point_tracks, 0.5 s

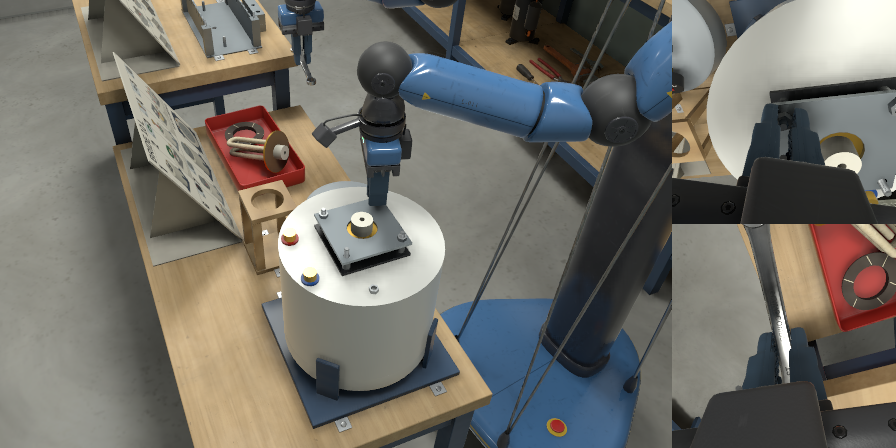R -78 -387 1502, -1 72 69, -97 17 -18, 13. L 65 -48 1037, 0 72 69, 8 69 -72, 12. Base. Camera 1691, 1 -72 -69
0: (299.6, 7.1, 1.419)
1: (308.2, 55.3, 1.505)
2: (294.2, 57.1, 1.499)
10: (379.7, 131.2, 0.954)
11: (377.1, 199.3, 1.025)
12: (374.6, 186.3, 1.048)
base: (0.000, 0.000, 0.000)

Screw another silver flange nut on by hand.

0: (299.4, 7.0, 1.418)
1: (305.3, 55.7, 1.504)
2: (296.8, 56.7, 1.500)
10: (378.9, 131.8, 0.953)
11: (376.8, 202.7, 1.020)
12: (373.3, 183.4, 1.054)
